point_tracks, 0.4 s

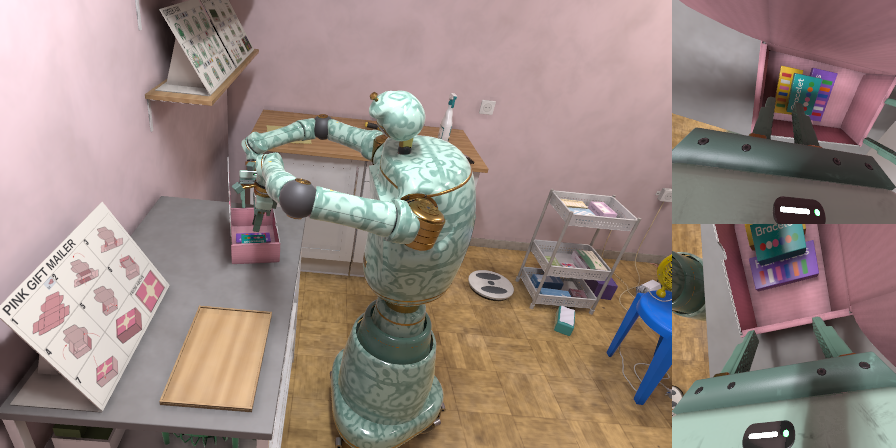R -285 -70 1609, 0 99 10, -97 2 -23, 76. L -251 2 1423, -28 81 52, -18 -57 80, 25. Base. Camera 877, 10 -85 -51
0: (254.4, 169.4, 1.597)
1: (268.6, 203.2, 1.620)
2: (241.2, 203.6, 1.598)
10: (263.1, 191.6, 1.362)
11: (255.1, 219.7, 1.441)
12: (255.6, 227.9, 1.406)
base: (0.000, 0.000, 0.000)

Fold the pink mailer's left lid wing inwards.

0: (254.5, 171.4, 1.600)
1: (268.6, 205.1, 1.625)
2: (241.3, 205.5, 1.603)
10: (272.3, 200.4, 1.290)
11: (252.4, 226.3, 1.355)
12: (252.1, 230.6, 1.340)
